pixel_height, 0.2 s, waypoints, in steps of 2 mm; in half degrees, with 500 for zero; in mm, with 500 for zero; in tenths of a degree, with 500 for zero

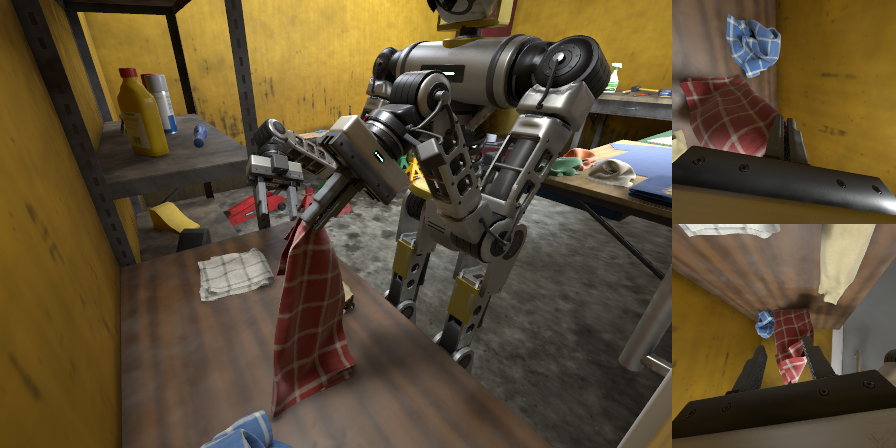R -120 271 574, 16 55 -82, 87 30 38, 50. L -30 178 359, -67 63 -40, -64 -76 -13, 4. Base. Camera 1269, -1 46 89, 100 2 0

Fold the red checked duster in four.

R278214501493497494503 L333211553508489510501 B500500500
